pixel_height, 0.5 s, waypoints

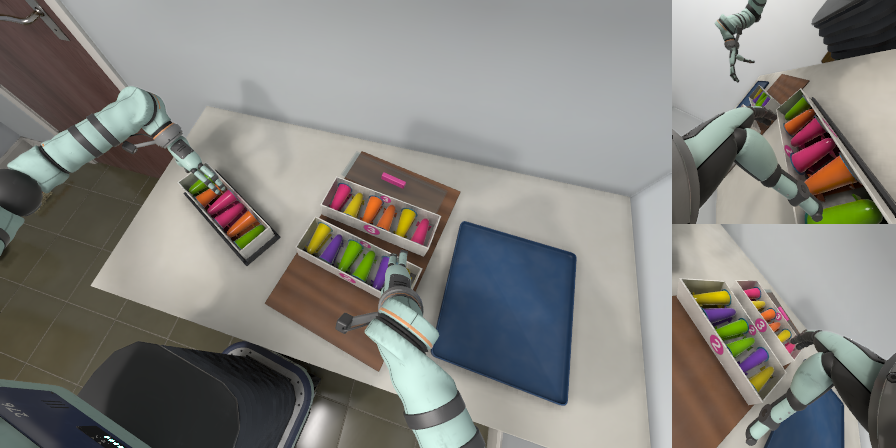R 75 593 135, 0 100 -1, 26 0 97, 81, tips 13 -23 96, 18 104 94, 3 105 95. L -366 643 426, 7 99 -11, -80 12 59, 81, tips 13 23 96, 18 -104 94, 3 -106 94. Base. Camera 760, -4 91 42, 100 5 0

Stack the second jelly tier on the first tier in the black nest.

R392283144501510500500t500503502i500492505m500492505 L239198112501434505500t500497501i500507505m500507505 B500500500
